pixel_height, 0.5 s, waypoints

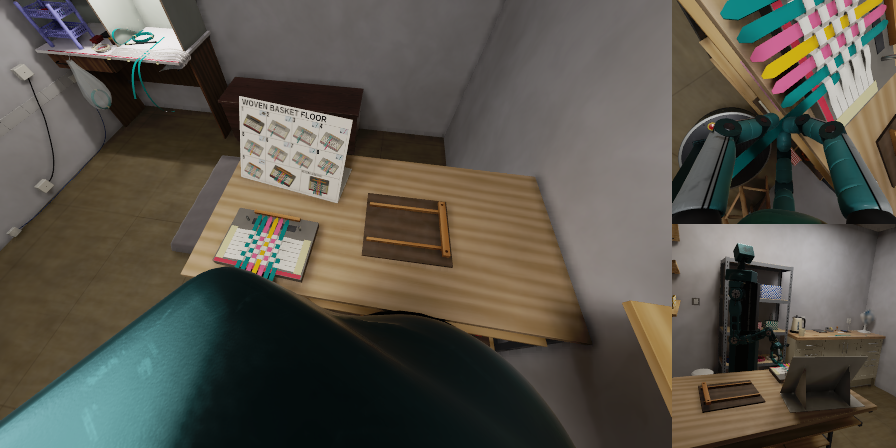R -210 724 209, 11 86 49, 94 -25 22, 8, tips 0 -16 152, 6 3 148, -13 8 152. Base. Head 44 58. Camera 766, 0 85 53, 100 0 0

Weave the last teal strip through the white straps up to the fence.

R265290042501501500492t500501499i500499500m502499500 B500500500
